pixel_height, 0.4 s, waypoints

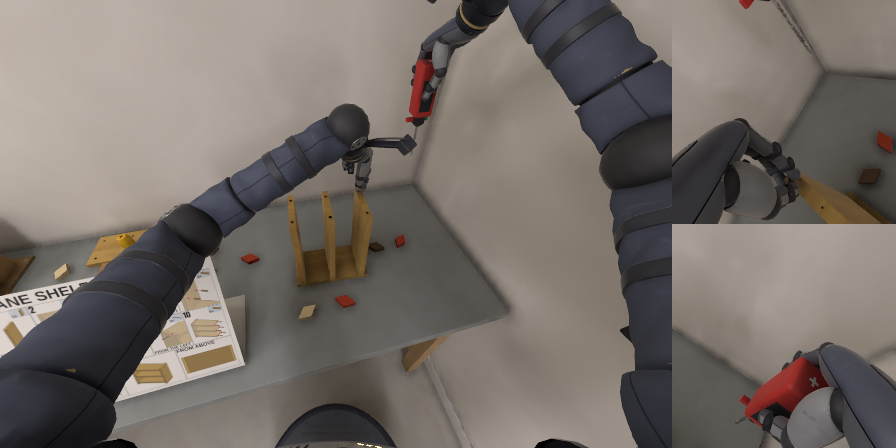R 198 188 572, 0 100 0, -25 0 97, 34, tips 25 29 122, 23 79 125, 4 78 125, -12 65 120, -27 73 109. L 62 379 488, 0 100 1, -27 1 -96, 0, tips 15 -38 124, 24 -52 126, 6 -53 125, -10 -41 63, -22 -39 58. Base. Head 0 47. Camera 671, 0 73 68, 100 0 0

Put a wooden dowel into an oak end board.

R425090484500498499484t501546472i498464489m501488497r500500500l500500500 L359184292499502499515t500506500i500489500m500490500r500501502l501500502 B500500501
